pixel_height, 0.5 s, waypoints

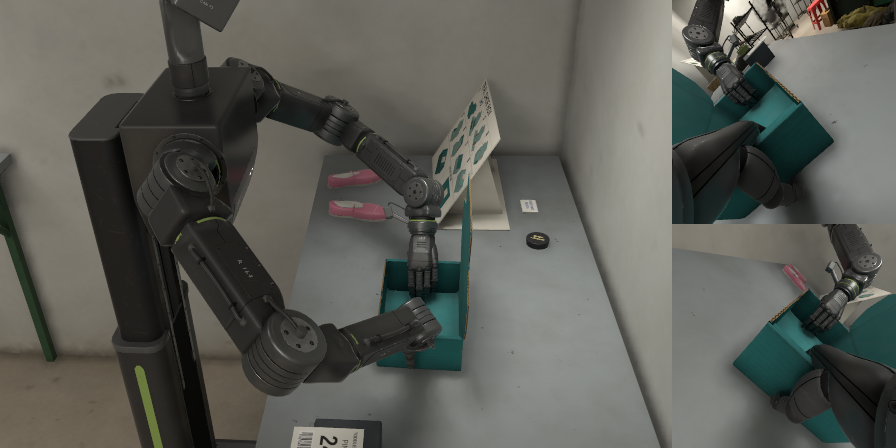R 100 975 1055, 2 100 1, 13 -1 99, 5, tips 14 30 103, 18 47 104, 3 48 103, -10 49 102, -23 48 92. L 130 974 1293, 1 100 4, 13 -4 99, 38, tips 12 -16 104, 18 -69 105, 4 -63 105, -10 -64 102, -24 -65 91. Base. Camera 990, -2 53 85, 100 5 0

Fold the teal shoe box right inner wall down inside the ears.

R408363007495500503495t501518493i499490496m500498499r500498499l500499500 L414245120498492501498t500501500i500505500m500500499r500500500l500500500 B500500500
